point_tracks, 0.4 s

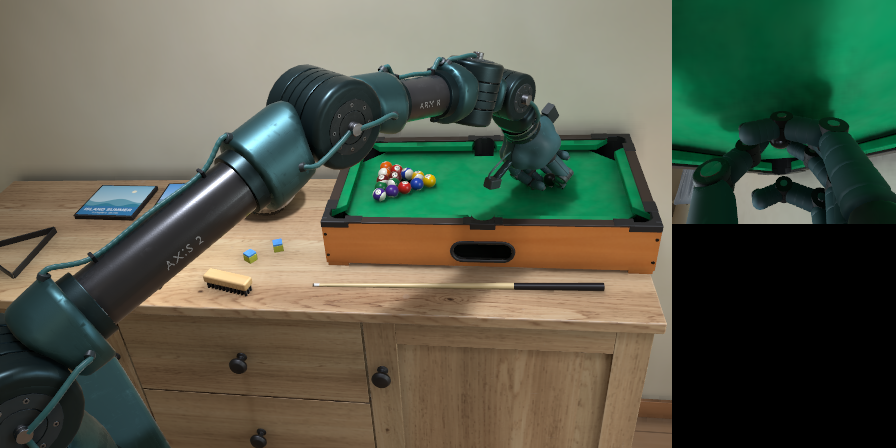R 383 -88 1205, 51 46 73, -59 -44 68, 18, tips 0 -25 146, 35 -21 107, 12 13 146, -12 10 146, -35 -21 107. Camera 727, -11 -83 -55
0: (526.8, 137.6, 1.117)
1: (555.3, 178.3, 1.192)
2: (538.3, 170.1, 1.218)
3: (0.000, -0.025, 0.146)
4: (0.035, -0.021, 0.107)
5: (0.012, 0.013, 0.146)
6: (-0.012, 0.010, 0.146)
7: (-0.035, -0.021, 0.107)

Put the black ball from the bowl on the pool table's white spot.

0: (526.9, 138.2, 1.118)
1: (556.6, 179.5, 1.190)
2: (537.1, 170.1, 1.220)
3: (0.000, -0.028, 0.145)
4: (0.035, -0.021, 0.106)
5: (0.012, 0.015, 0.146)
6: (-0.012, 0.012, 0.146)
7: (-0.035, -0.021, 0.106)
